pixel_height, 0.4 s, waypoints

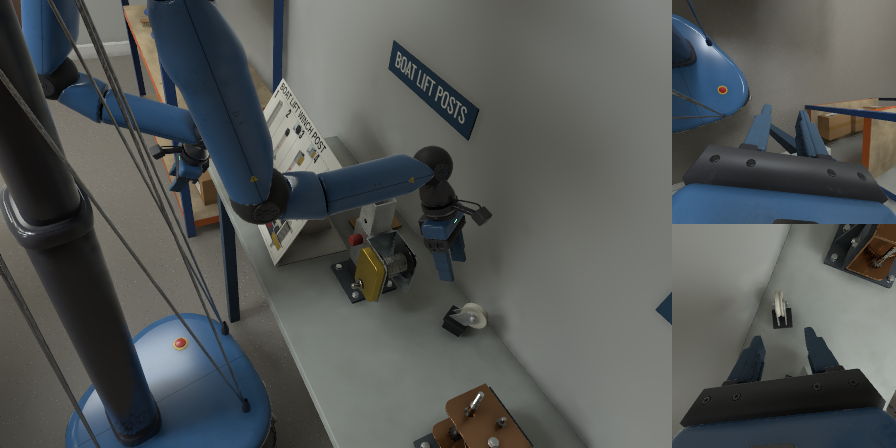R 310 706 651, 37 89 -25, -53 -2 -85, 57. L -334 809 976, -48 85 23, -18 -36 92, 36. Base. Camera 883, 7 69 73, 99 -10 0

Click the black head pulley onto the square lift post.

R461297092503509501500 L175179074 B500500500
